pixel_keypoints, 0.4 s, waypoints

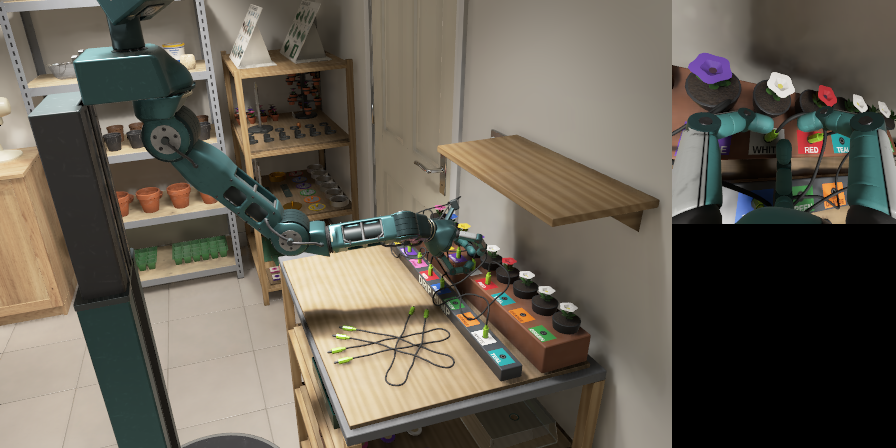R 359 87 1383, 85 48 20, -4 44 -90, 28, tips 0 -22 136, 22 13 136, -18 10 136. Base. Camera 808, -5 -90 -43

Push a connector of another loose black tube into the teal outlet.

R597515500633543498636555503t500500500i497498500m500500500 B500500500
